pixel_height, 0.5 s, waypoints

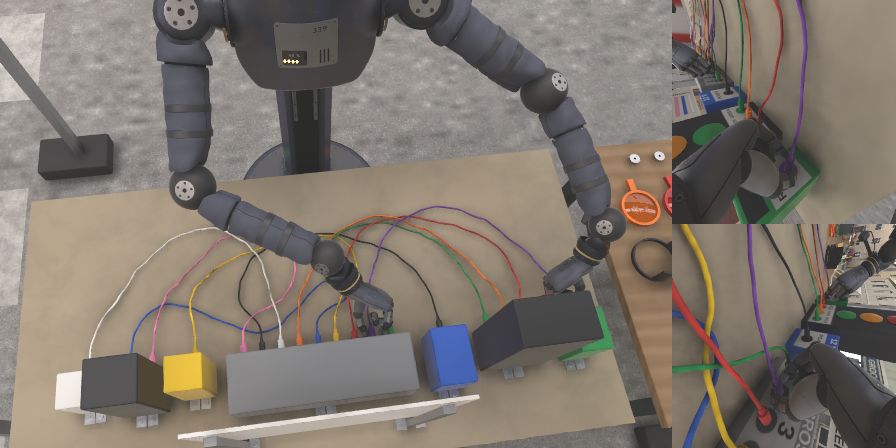R 112 1223 252, 3 66 -75, 98 14 17, 10, tips 14 29 125, 15 65 126, 6 43 73, -10 40 64, -21 39 58. L 555 1224 309, 29 64 -71, 94 -35 7, 10, tips 15 -29 124, 15 -65 126, 7 -43 74, -10 -40 66, -21 -39 59. Base. Camera 1274, 2 92 39, 100 -2 0

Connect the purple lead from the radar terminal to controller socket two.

R371321050502505500501t501499500i500500500m500500501r500500501l501500501 L563298049499495500500t500500500i500500500m500500500r500500500l500500500 B500500500
